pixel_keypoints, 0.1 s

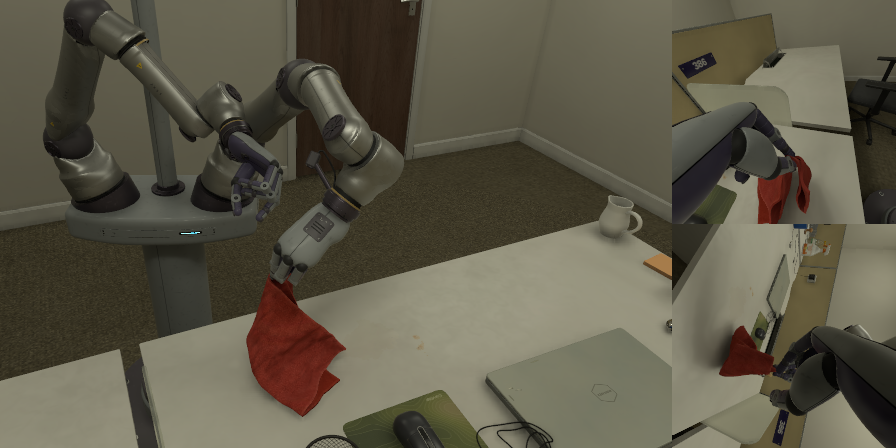R -161 -25 1006, -20 88 -43, 98 16 -12, 7, tips 16 30 137, 24 72 138, 5 37 98, -11 30 88. L -96 84 915, -39 63 67, 50 -46 73, 0, tips 17 -40 138, 23 -55 138, 6 -32 82, -11 -27 71. Camera 778, 4 -85 -53

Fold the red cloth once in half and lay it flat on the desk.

R437399518419474510430476512t500500500i500500500m500500500r500500500 L454497486434555492426564492t501479492i499518492m500501498r500500500
